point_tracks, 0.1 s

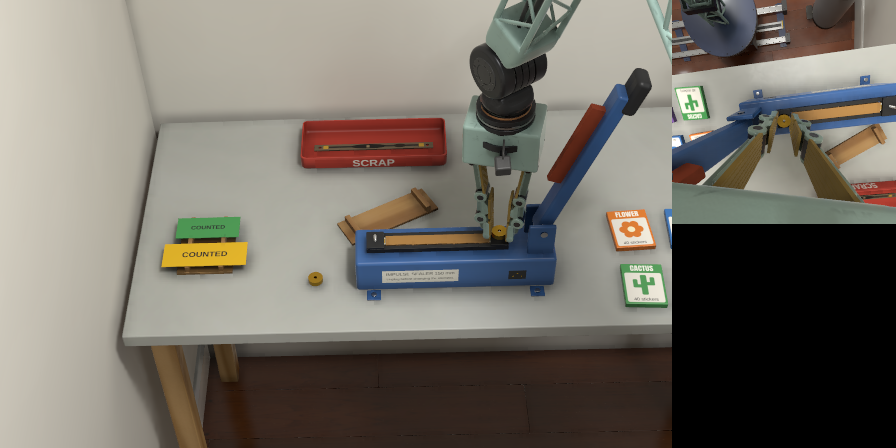R 275 0 1878, 7 69 72, -96 -15 24, 25. Base. Camera 1486, -5 -69 -72
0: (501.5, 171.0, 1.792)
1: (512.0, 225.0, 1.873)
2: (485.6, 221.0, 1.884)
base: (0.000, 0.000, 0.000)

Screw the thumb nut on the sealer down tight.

0: (501.5, 171.4, 1.792)
1: (509.6, 227.8, 1.869)
2: (488.1, 218.3, 1.888)
